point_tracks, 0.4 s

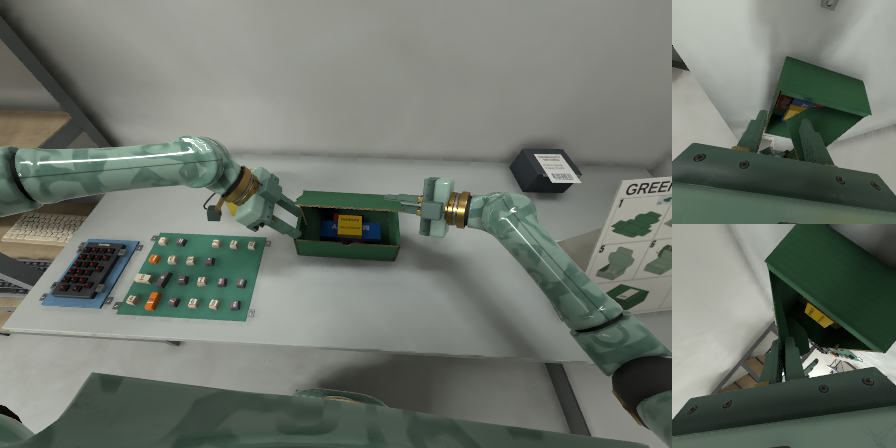R 118 -48 559, -84 -15 52, 0 96 28, 6. L -86 -4 545, 62 46 64, 1 -81 58, 46. Base. Head 6 54. Camera 559, 0 -59 -81
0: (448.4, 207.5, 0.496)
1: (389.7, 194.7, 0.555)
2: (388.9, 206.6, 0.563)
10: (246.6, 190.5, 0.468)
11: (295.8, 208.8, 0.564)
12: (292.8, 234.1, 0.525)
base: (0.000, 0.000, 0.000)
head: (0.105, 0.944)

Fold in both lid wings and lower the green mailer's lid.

0: (447.3, 210.6, 0.500)
1: (388.9, 198.0, 0.558)
2: (388.3, 207.2, 0.564)
10: (234.8, 159.4, 0.400)
11: (287.1, 183.1, 0.508)
12: (283.7, 214.8, 0.470)
